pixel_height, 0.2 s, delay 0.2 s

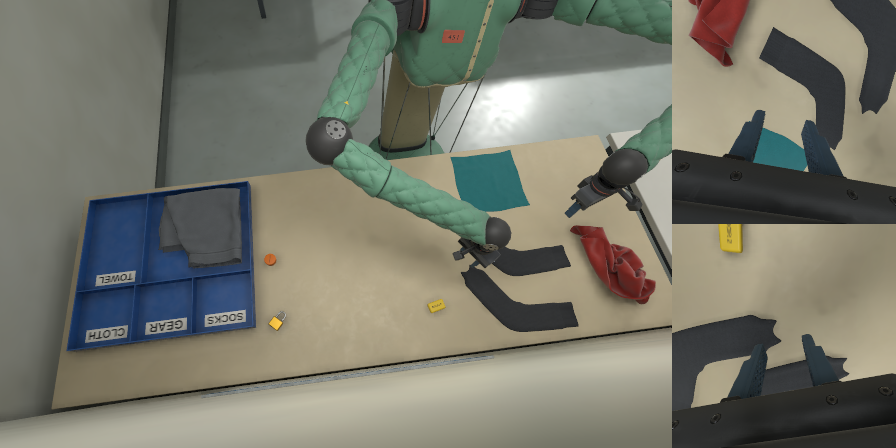R 401 1105 325, 0 100 -3, -62 2 78, 41. L 701 982 437, 2 99 -10, -90 -3 -44, 44. Base. Camera 1237, -2 93 37, 100 2 0

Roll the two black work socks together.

R473261119502501499500 L578237224498510498500 B500500500
